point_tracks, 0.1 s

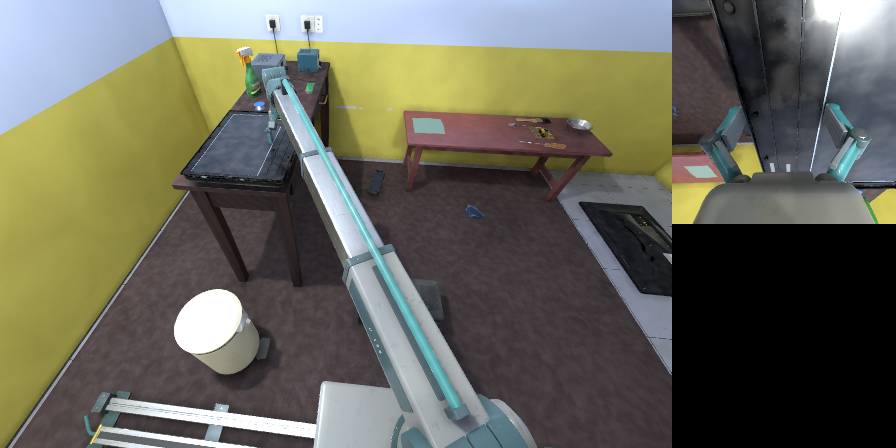R -197 -314 1031, 0 66 75, -99 -8 7, 96. Base. Head 6 49. Camera 1375, 0 -66 -75
0: (279.4, 111.6, 0.940)
1: (299.0, 142.6, 1.027)
2: (269.6, 140.8, 1.035)
base: (0.000, 0.000, 0.000)
head: (0.099, 0.852)

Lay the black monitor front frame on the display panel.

0: (279.1, 109.8, 0.936)
1: (298.8, 141.2, 1.022)
2: (269.2, 139.3, 1.030)
